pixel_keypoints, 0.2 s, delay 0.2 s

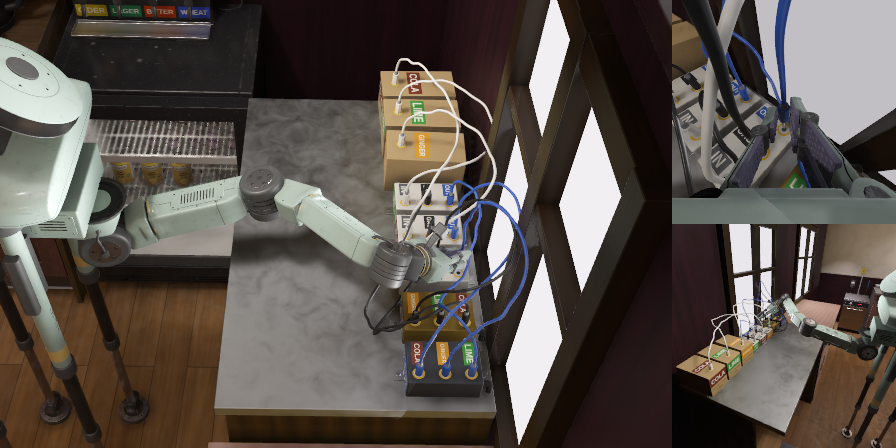R 254 68 1712, 62 -3 78, 66 56 -50, 15. Base. Camera 1433, 3 -67 -74

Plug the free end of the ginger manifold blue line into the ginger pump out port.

R588553501616543499623552503 B500500500
